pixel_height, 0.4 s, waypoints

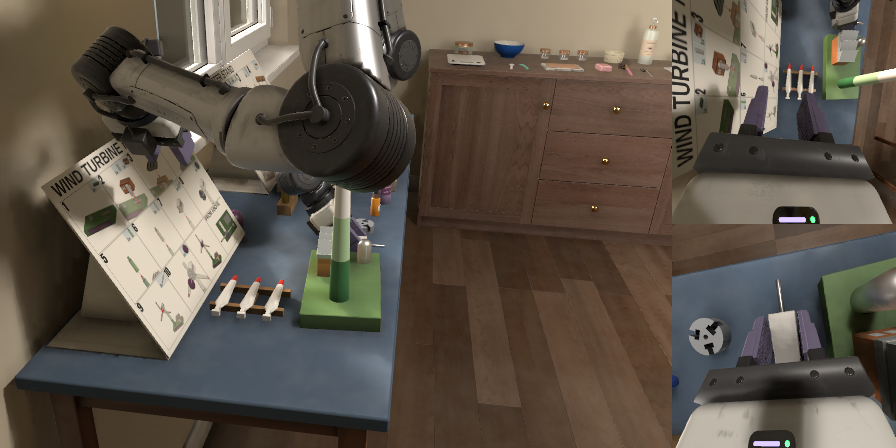R 52 556 1091, 64 77 -7, -11 0 -99, 34. L -228 288 841, 15 77 62, 97 0 -22, 38. Base. Camera 581, 1 43 90, 100 -3 0

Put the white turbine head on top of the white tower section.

R354238031499500500484 L169147294
